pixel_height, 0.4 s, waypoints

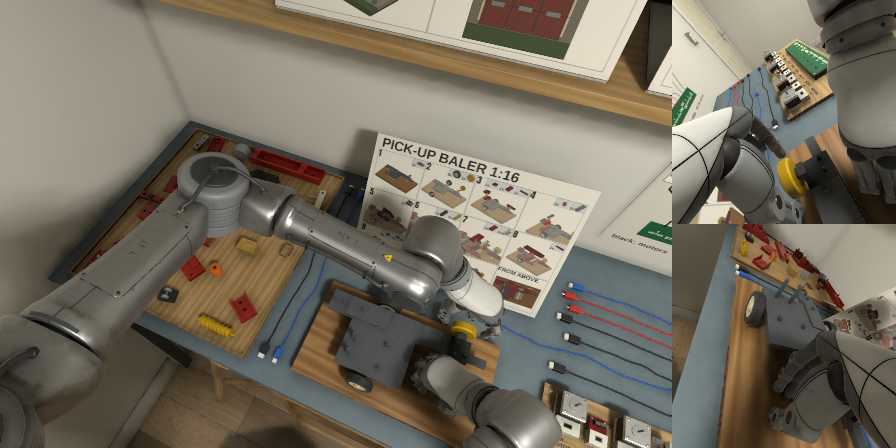R 161 815 145, 1 100 0, -58 0 81, 19, tips 16 33 133, 24 66 134, 6 69 134, -11 71 131. L 227 752 252, -2 100 -4, -94 0 35, 38, tips 12 -13 134, 16 -88 136, 7 -47 80, -11 -43 71. Base. Camera 852, -2 84 54, 100 2 0

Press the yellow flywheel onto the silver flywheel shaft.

R429396017500500500497t500504500i500501501m500500501r500500500 L467322118500500500501t500500500m500500500r500500500 B500500500
